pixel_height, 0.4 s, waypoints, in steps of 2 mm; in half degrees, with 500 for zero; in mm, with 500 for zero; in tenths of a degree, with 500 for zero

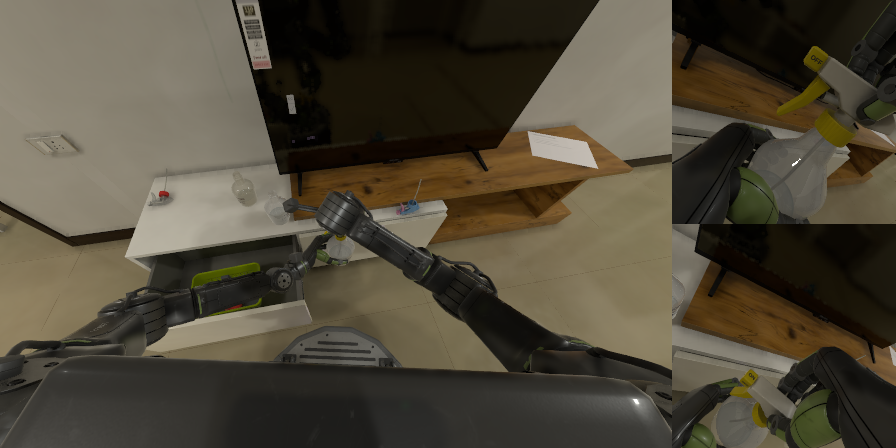R 15 524 348, 1 100 -3, 24 2 97, 14, tips 15 31 124, 21 60 125, 4 59 125, -13 57 122, -28 58 109. L 22 647 347, 94 34 9, 10 -1 -100, 68, tips 14 -5 124, 21 -88 125, 4 -88 125, -13 -87 122, -28 -89 109. Base. Camera 1139, 0 82 57, 100 0 0

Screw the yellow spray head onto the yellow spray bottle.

R340227307500500500501t500498500i500502500m500502500r500502500l500502500 L342248246500500500485t502475498i500513500m500507499r500503500l500500500 B500500500
